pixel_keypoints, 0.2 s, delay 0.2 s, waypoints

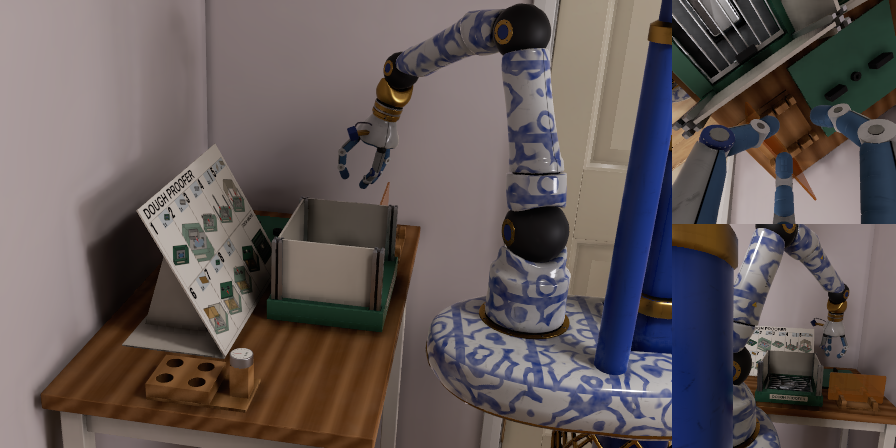R 56 -96 1798, -31 85 42, -28 -51 81, 41, tips 0 -14 147, 31 18 146, -31 18 147. Base. Camera 767, 4 -93 -36

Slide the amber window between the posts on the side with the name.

R547350519540436517523416515t500500500i499500500m501500500 B500499500
